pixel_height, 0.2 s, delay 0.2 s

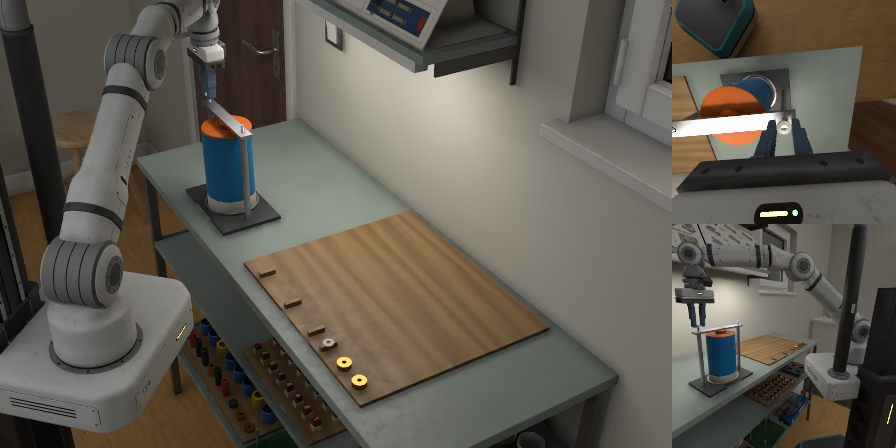R -296 829 1848, 0 100 1, -51 -1 86, 21. Base. Camera 1099, 0 54 84, 100 0 0

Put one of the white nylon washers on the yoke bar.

R208092266500500500479 B500500500
